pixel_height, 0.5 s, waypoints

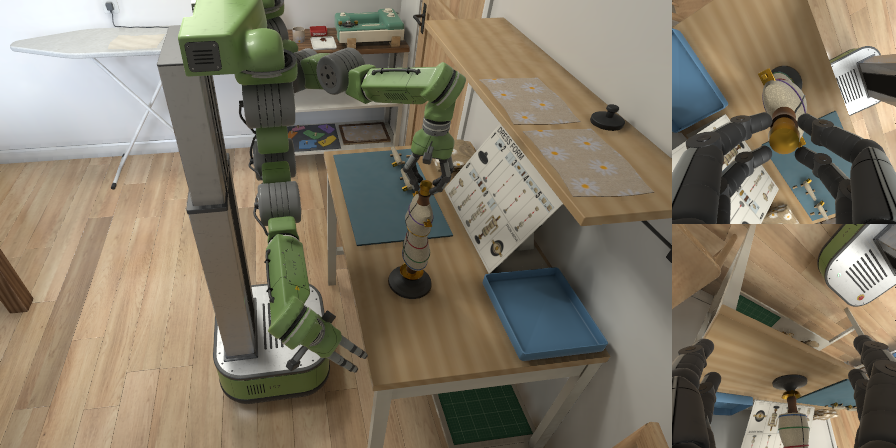R 1 928 628, 30 86 42, -75 -6 66, 126, tips 18 -74 147, 18 74 147, -18 74 147, -18 -74 147. L 224 685 915, 0 100 0, -94 0 35, 23, tips 18 20 146, 18 -19 146, -18 -19 147, -18 19 147. Base. Camera 1049, 0 67 75, 100 -1 0

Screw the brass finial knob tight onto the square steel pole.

R333341121i500500500m500500500r500500500 L426183364499415499487t500493500i500508500m500509500r500491500 B500500500
